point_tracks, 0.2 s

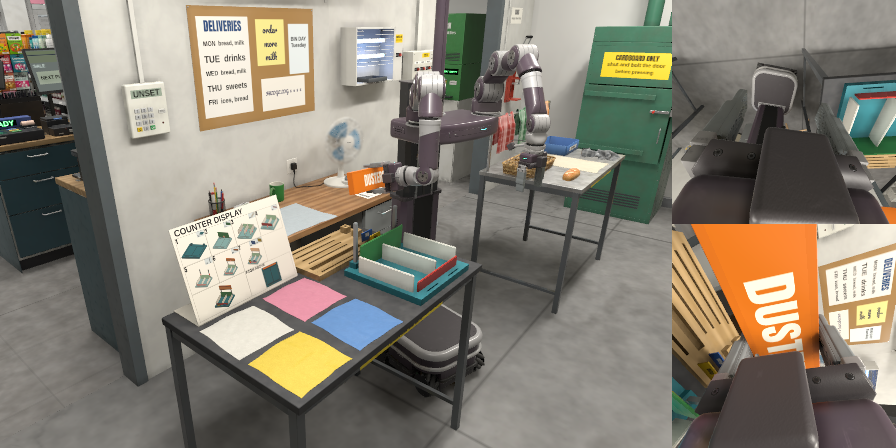R 120 -163 1746, -81 0 58, -12 -98 -16, 79. L 701 -140 1773, 1 93 38, -83 22 -52, 94. Base. Camera 832, -1 -93 -37
0: (398.4, 175.5, 1.676)
1: (370.0, 191.2, 1.754)
2: (367.1, 163.6, 1.738)
10: (532.9, 152.1, 1.728)
11: (518.2, 187.3, 1.744)
12: (537.7, 181.8, 1.803)
base: (0.000, 0.000, 0.000)

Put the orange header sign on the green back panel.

0: (399.8, 182.5, 1.680)
1: (371.0, 192.0, 1.764)
2: (370.2, 167.5, 1.739)
